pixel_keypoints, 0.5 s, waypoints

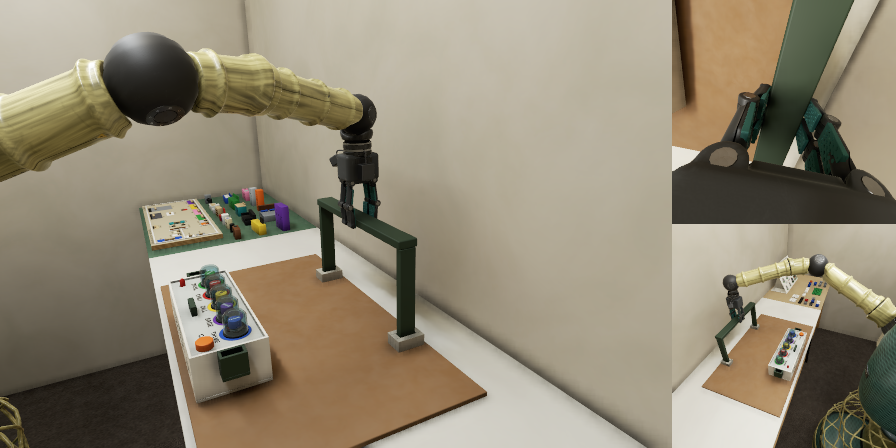R 54 -17 1041, 5 95 30, 91 -17 39, 43. Base. Camera 538, -5 -95 -30

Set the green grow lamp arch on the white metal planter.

R518378482509459485529454481 B500500500
